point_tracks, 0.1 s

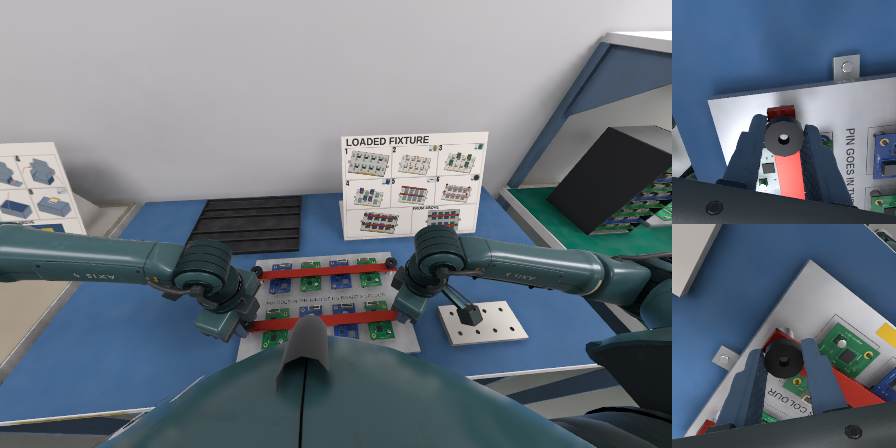R 150 184 479, 0 70 72, -60 57 -56, 29. L -185 205 462, -1 70 71, 27 -69 67, 28. Base. Camera 536, 0 -70 -72
0: (420.4, 280.4, 0.393)
1: (409.9, 300.5, 0.493)
2: (400.2, 318.5, 0.465)
10: (225.5, 295.1, 0.377)
11: (251.3, 311.3, 0.479)
12: (238.6, 334.3, 0.446)
base: (0.000, 0.000, 0.000)

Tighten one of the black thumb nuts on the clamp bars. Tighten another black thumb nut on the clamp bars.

0: (420.2, 279.9, 0.394)
1: (408.8, 306.8, 0.483)
2: (401.3, 310.9, 0.477)
10: (225.4, 295.5, 0.376)
11: (249.3, 319.4, 0.467)
12: (240.6, 326.6, 0.456)
